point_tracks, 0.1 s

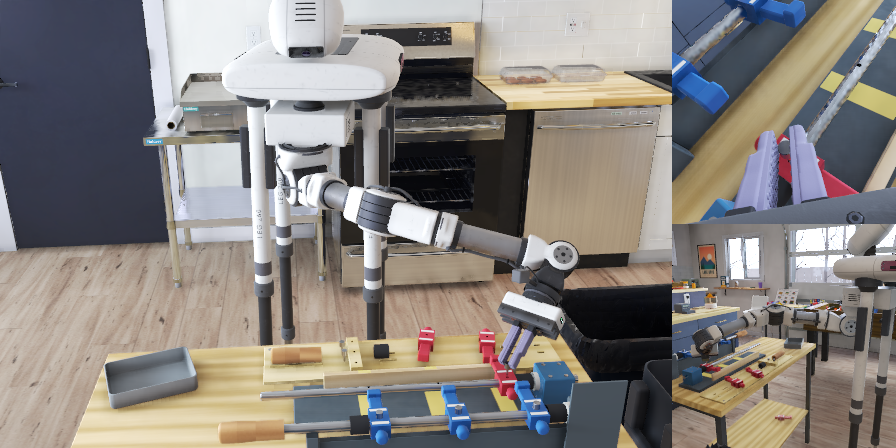R 321 250 1317, -51 80 -31, -76 -24 61, 11. Base. Camera 1670, -2 -92 -39
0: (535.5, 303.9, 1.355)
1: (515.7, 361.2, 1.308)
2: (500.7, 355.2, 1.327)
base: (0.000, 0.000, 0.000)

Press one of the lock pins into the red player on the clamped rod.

0: (535.2, 306.7, 1.357)
1: (514.5, 363.6, 1.311)
2: (501.4, 358.3, 1.328)
base: (0.000, 0.000, 0.001)
